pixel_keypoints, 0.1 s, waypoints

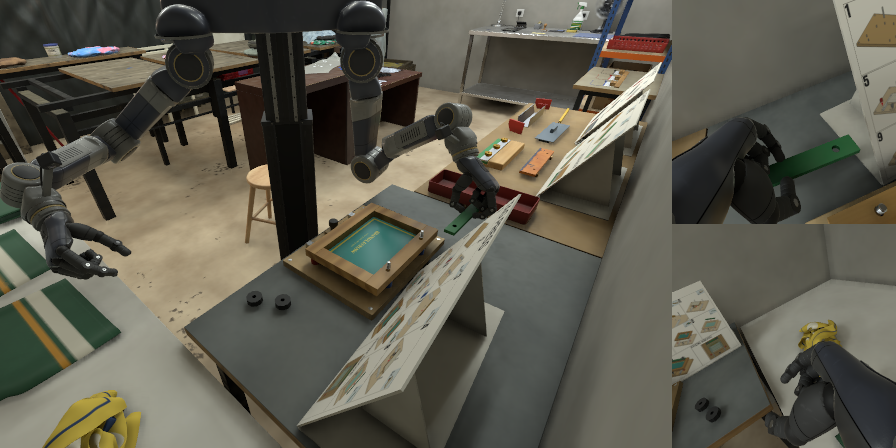R -407 69 642, 82 42 38, 8 57 -82, 25, tips 15 19 124, 15 74 125, 7 44 74, -10 40 66, -22 39 60. L 306 -16 808, -23 93 30, -76 -36 54, 10, tips 18 -29 107, 18 -63 109, 6 -45 63, -10 -43 56, -22 -41 51. Base. Camera 561, -1 -82 -58

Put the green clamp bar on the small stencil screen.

R207514499286543496277565503t500500500i500500500m500500499r500501499l500500500 L605414508584486504592490511t501494497i501508496m500500500r500500500l501501501 B500500500
